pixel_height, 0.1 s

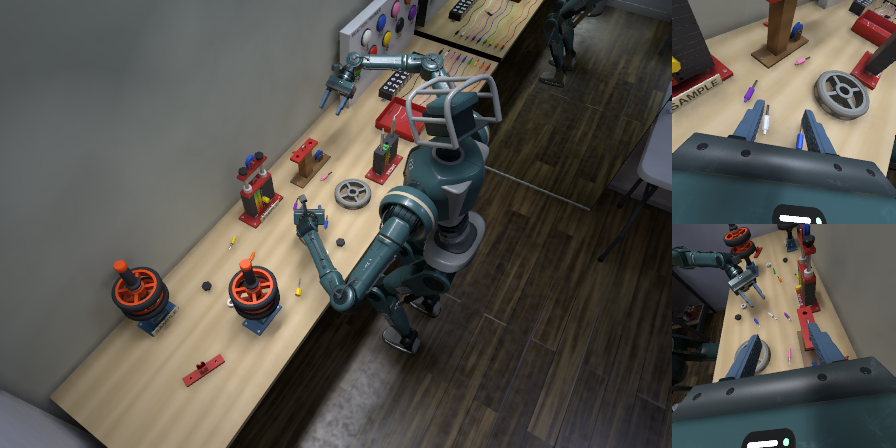R -37 1211 1437, -47 51 -72, -84 0 54, 66. L -112 1412 1098, 1 54 84, 100 0 -1, 53. Base. Camera 1521, -1 81 59, 100 1 0

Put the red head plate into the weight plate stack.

R319118274501499500500 L310207109 B500500500
